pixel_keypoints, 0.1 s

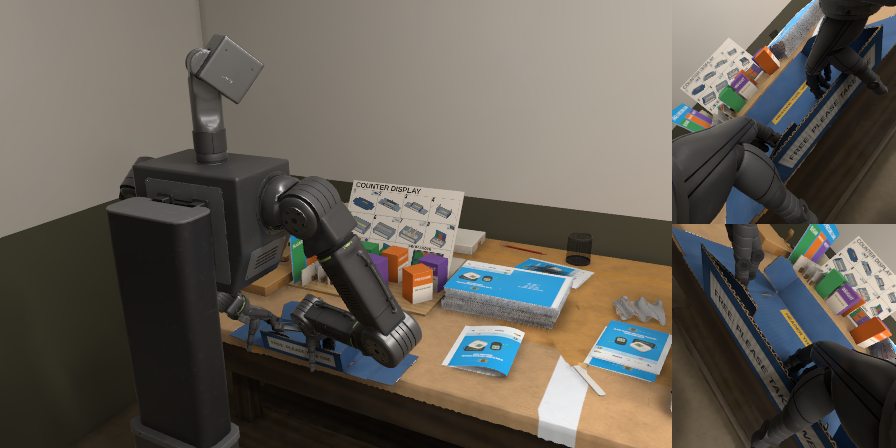R -50 347 1624, 3 95 30, 21 -30 93, 79, tips 13 -6 104, 17 83 105, 3 88 104, -10 77 102, -23 78 91. L -189 304 1655, 10 92 38, -71 33 -62, 81, tips 12 11 103, 17 -87 105, 3 -90 105, -11 -91 102, -24 -88 86. Base. Camera 1672, -3 -94 -33

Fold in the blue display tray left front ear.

R479638501476714504484690496t500501500i500499500m501492501r500500500l500501500 L421613496413686496442661496t500500500i501496498m500500500r500501501l500500500 B500500500
